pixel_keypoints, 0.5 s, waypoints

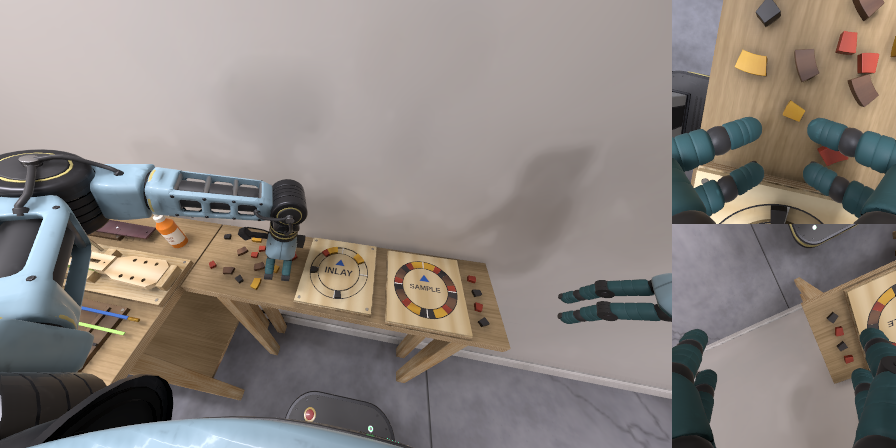R 408 153 315, -1 66 75, -82 -43 37, 112, tips 19 -66 131, 19 66 131, -19 66 131, -19 -66 131. L -148 103 576, -27 64 72, -5 -75 66, 28, tips 18 22 109, 19 -22 109, -19 -22 109, -19 22 109. Base. Camera 545, 0 -66 -75

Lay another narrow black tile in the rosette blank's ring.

R883608498851707498731621499t500500500i500500500m500500500r500500500 L388532498392573471399589491t500499500i500500500m500501500r500500500 B500500500
